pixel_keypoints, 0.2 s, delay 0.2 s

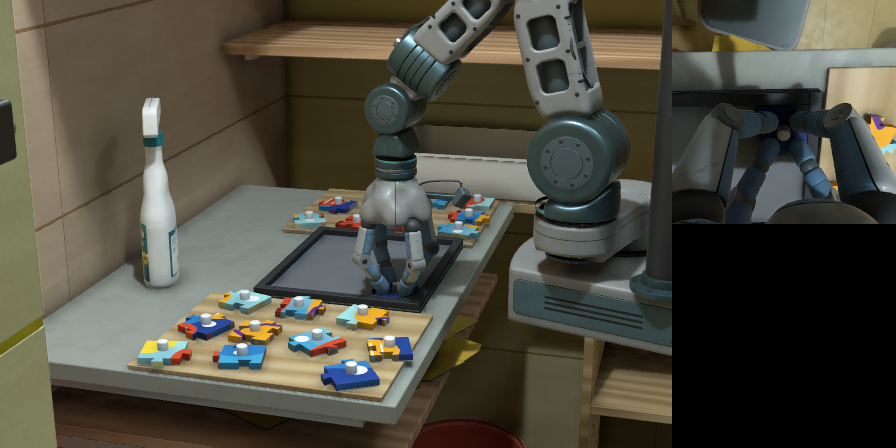R 89 83 1652, 2 95 30, -90 15 -41, 25, tips 0 -22 157, 22 0 157, 0 22 157, -20 0 157. Base. Camera 614, -2 -95 -30

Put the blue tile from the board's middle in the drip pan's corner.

R558440499569554498547560500t500504498i493500497m500494497r507500497
